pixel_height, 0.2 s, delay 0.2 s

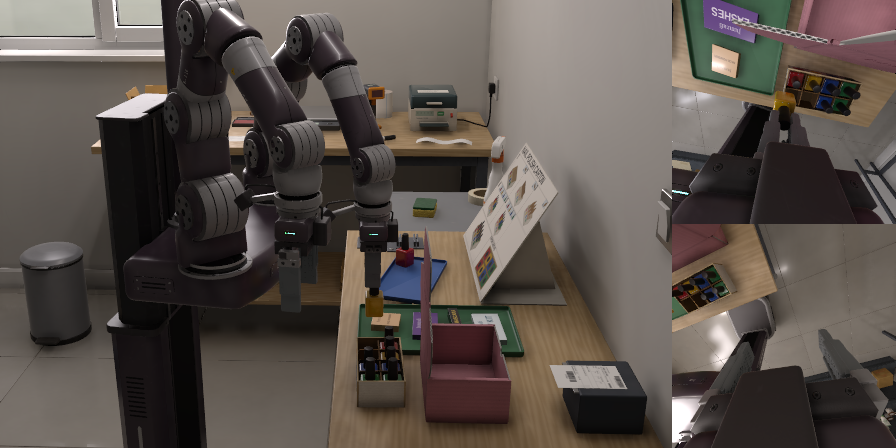R -57 531 1172, 0 100 0, -21 0 -98, 94. L 65 642 1464, 0 100 2, -1 2 -100, 16. Base. Camera 821, 0 34 94, 100 1 0

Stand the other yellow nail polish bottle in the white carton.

R299288290 L366302155499500501484 B500500500
